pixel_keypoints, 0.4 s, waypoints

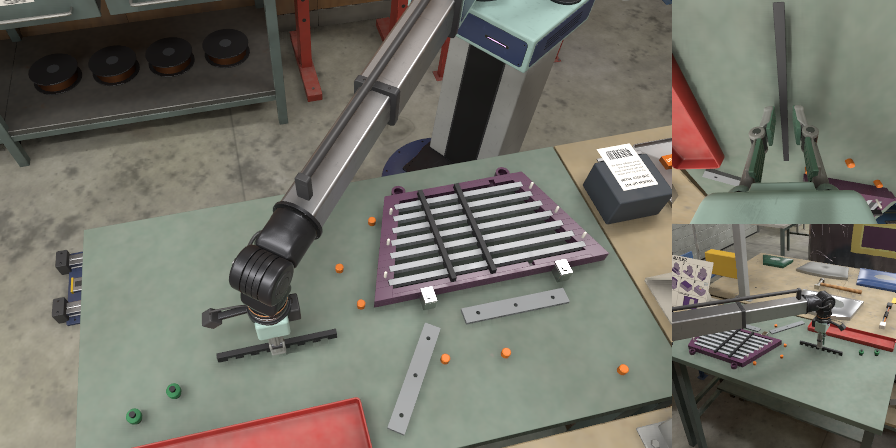R -104 202 987, 0 57 82, -22 -80 55, 22. Base. Camera 965, -1 -57 -82

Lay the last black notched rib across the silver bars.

R434630512 B500500500
